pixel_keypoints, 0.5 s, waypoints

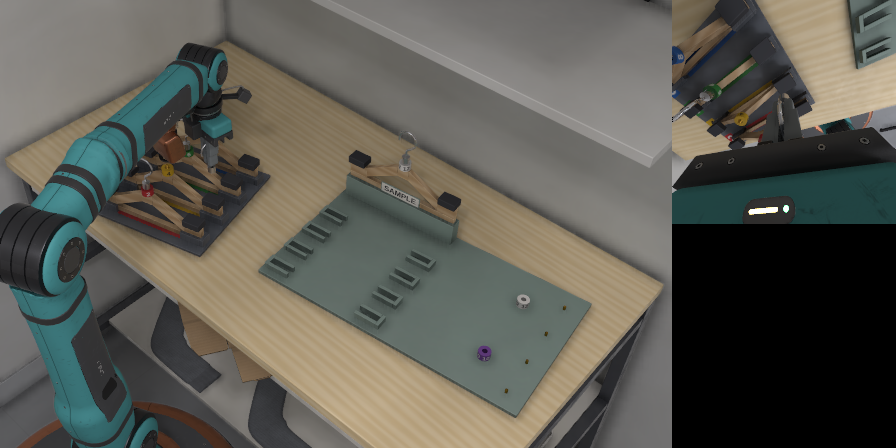R -262 -138 1853, -2 72 69, 67 53 -53, 3. Camera 1376, 3 -72 -69

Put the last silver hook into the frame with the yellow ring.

R329311515331379512339382517
